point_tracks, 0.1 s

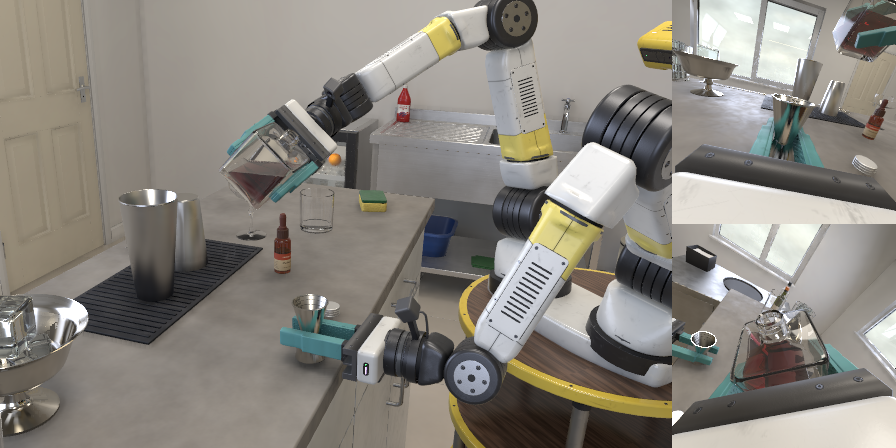R -122 -84 946, -55 55 -63, -69 -73 -4, 88. L -59 155 878, -92 -13 36, 38 -29 88, 28. Camera 476, 4 -94 -33
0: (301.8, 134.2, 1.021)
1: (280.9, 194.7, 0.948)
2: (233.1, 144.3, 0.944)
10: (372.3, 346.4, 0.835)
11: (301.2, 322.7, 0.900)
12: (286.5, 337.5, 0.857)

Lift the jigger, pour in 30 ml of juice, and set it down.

0: (301.9, 133.6, 1.021)
1: (278.7, 191.7, 0.947)
2: (235.5, 146.1, 0.943)
10: (372.0, 347.2, 0.836)
11: (305.5, 319.1, 0.915)
12: (281.4, 343.4, 0.845)
